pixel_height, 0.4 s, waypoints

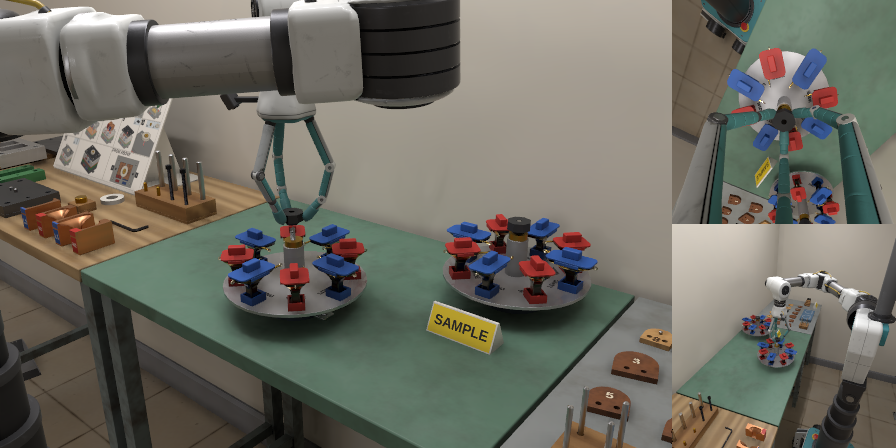R -76 340 923, 0 100 0, 63 0 78, 29, tips 0 -20 199, 18 10 199, -19 11 199. Base. Camera 496, -1 36 93, 100 3 0

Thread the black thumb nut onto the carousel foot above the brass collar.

R290214153499500500485t500515495i483487493m517488494 B500500500
